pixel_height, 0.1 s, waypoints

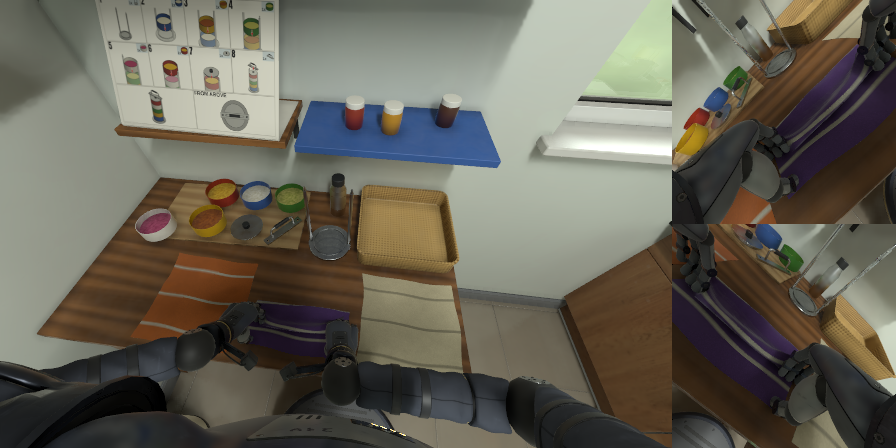R -4 734 172, 1 100 0, 0 0 100, 34, tips 15 22 124, 21 71 125, 4 72 125, -12 73 121, -28 75 109. L -220 734 213, 0 100 0, -33 0 -95, 35, tips 15 -22 124, 21 -72 125, 4 -72 125, -12 -73 121, -28 -75 109. Base. Head 8 52. Camera 751, 0 79 62, 100 0 0

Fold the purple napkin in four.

R334345015500500500499t500500500i500501500m500501500r500500500l500500500 L254328013500500500499t500500500i500499500m500499500r500500500l500499500 B500500499 E501500
